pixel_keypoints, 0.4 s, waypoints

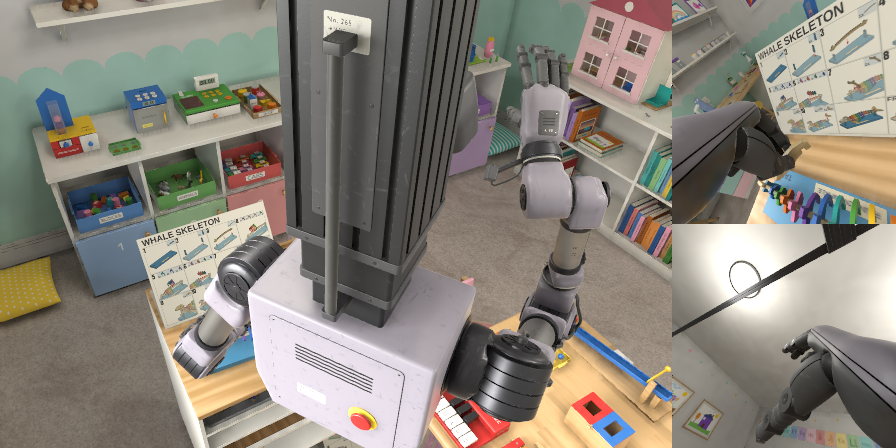R 326 -252 980, -2 -66 75, 3 -75 -66, 96, tips 15 -12 123, 26 105 124, 5 106 125, -16 106 122, -40 102 103. L -315 219 1624, -7 72 69, 93 30 -22, 1, tips 15 -39 125, 21 -56 125, 5 -55 125, -12 -42 56, -28 -40 51. Base. Camera 1388, 2 -77 -64

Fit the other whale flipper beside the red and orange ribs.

R701340500t500500500i500500500r500500500 L412558531415598531413594531t501488496i499506498m500505498r500500500l500500500 B500500500
